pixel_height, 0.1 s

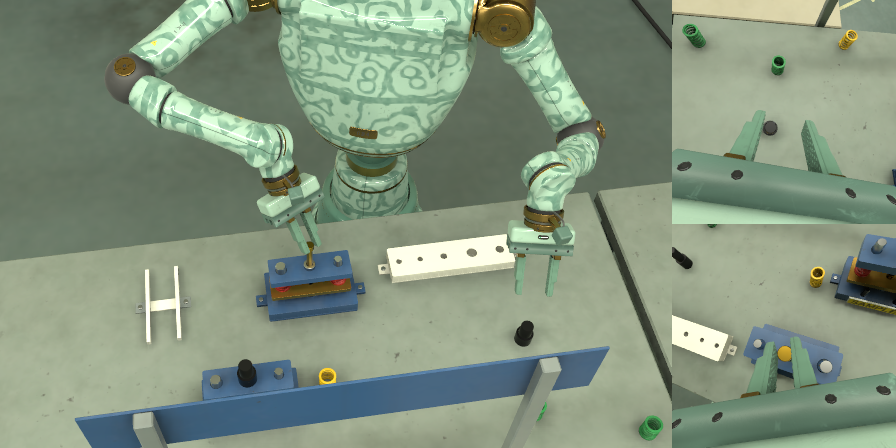R -47 1336 904, 35 83 -44, -78 0 -62, 17. L 363 1343 811, -4 82 -58, -100 0 7, 44. Base. Camera 1528, 0 82 58, 100 0 0

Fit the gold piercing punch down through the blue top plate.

R309251162500500500484 L533287184 B500500500
